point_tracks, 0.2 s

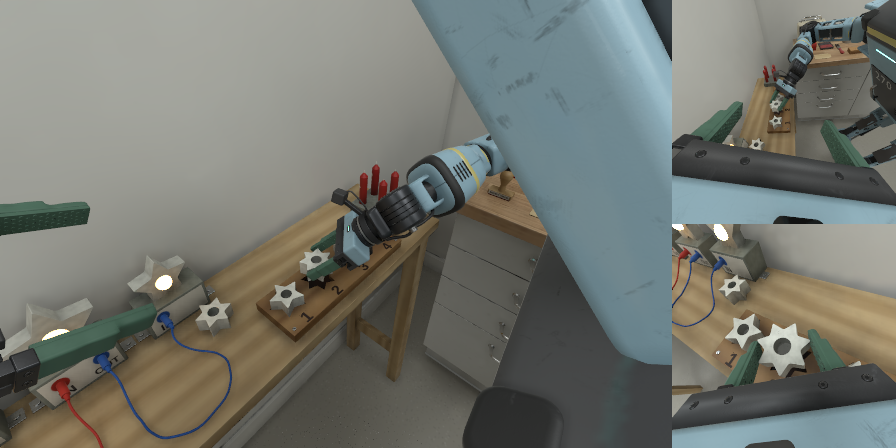R -41 76 702, -76 49 43, 5 -62 78, 65. L -191 32 278, 55 -15 82, 66 67 -32, 110. Base. Camera 566, -1 -78 -62
0: (361.0, 232.1, 0.650)
1: (312.9, 275.1, 0.668)
2: (316.7, 245.9, 0.735)
10: (-153.4, 319.5, 0.180)
11: (138.8, 324.1, 0.257)
12: (67.8, 210.0, 0.299)
base: (0.000, 0.000, 0.000)

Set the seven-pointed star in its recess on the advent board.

0: (361.2, 235.1, 0.655)
1: (313.7, 275.8, 0.678)
2: (317.1, 250.0, 0.736)
10: (-154.4, 320.0, 0.179)
11: (138.3, 324.5, 0.257)
12: (67.4, 210.2, 0.299)
